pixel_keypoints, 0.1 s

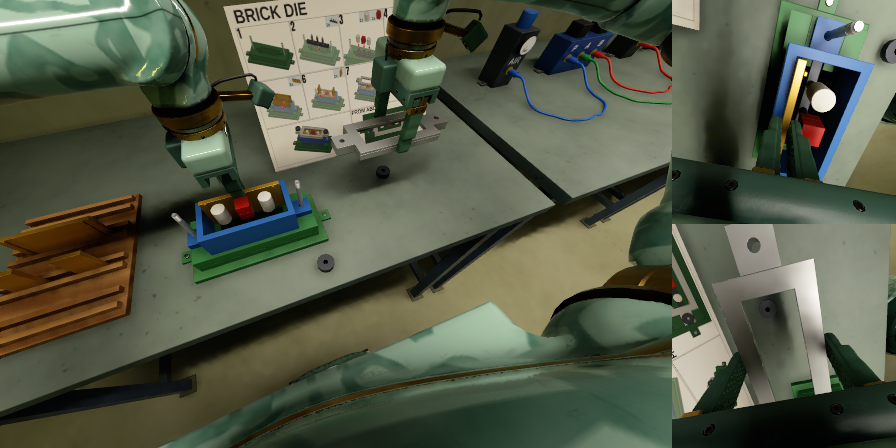R 99 -169 403, 0 53 85, 35 79 -50, 80. L -164 -56 375, 1 53 85, 35 79 -50, 8. Base. Camera 398, 0 -53 -85

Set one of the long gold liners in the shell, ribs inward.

R573237491542335488567380500 L363352497402456504400442493 B500500500
